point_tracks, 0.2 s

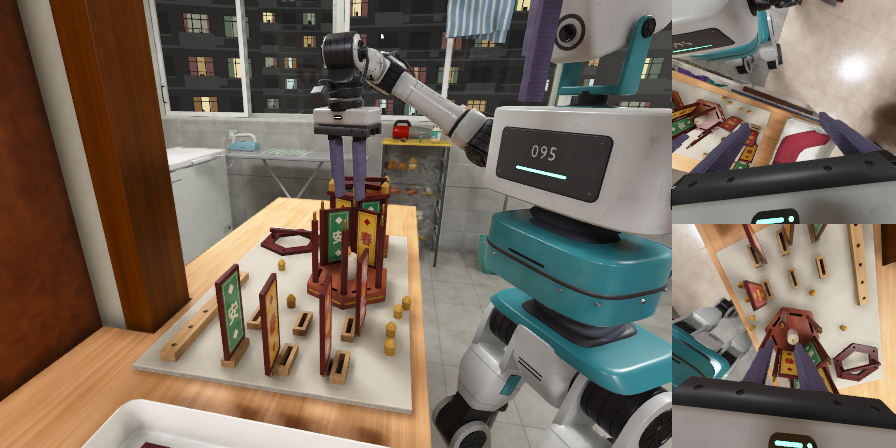R 28 -65 702, 6 91 40, -78 -21 60, 39. L 230 -120 300, -1 94 34, 30 33 -90, 128. Base. Camera 442, 1 -94 -34
0: (345.7, 131.8, 0.653)
1: (360.2, 193.5, 0.684)
2: (337.5, 189.1, 0.719)
10: (638.5, -82.2, 0.259)
11: (701.8, 83.9, 0.234)
12: (528.0, 89.3, 0.366)
base: (0.000, 0.000, 0.000)

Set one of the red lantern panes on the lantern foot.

0: (354.2, 141.0, 0.611)
1: (368.5, 206.3, 0.643)
2: (341.5, 202.0, 0.671)
10: (638.8, -82.0, 0.259)
11: (702.0, 84.5, 0.234)
12: (528.0, 89.5, 0.366)
